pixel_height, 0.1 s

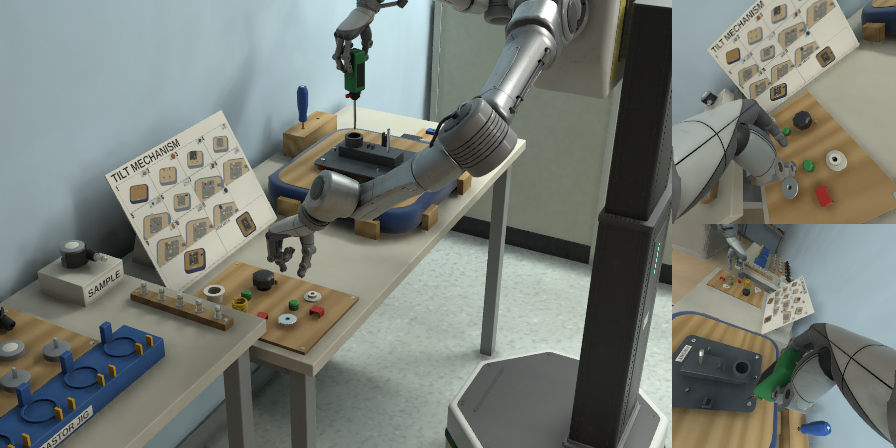R 45 820 2374, 1 100 -4, -75 -2 -66, 35, tips 15 25 133, 26 76 135, 7 77 135, -11 47 60. L -96 1016 1686, 0 100 0, 88 0 -48, 15, tips 15 -29 134, 16 -72 135, 7 -47 80, -11 -43 71. Base. Camera 1116, 0 48 88, 100 0 0

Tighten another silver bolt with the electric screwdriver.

R350070280501500501485t505548478i496474491m499476490r500500500 L291267100500500500501t500500500i500500500m499500500r500500500 B500500500
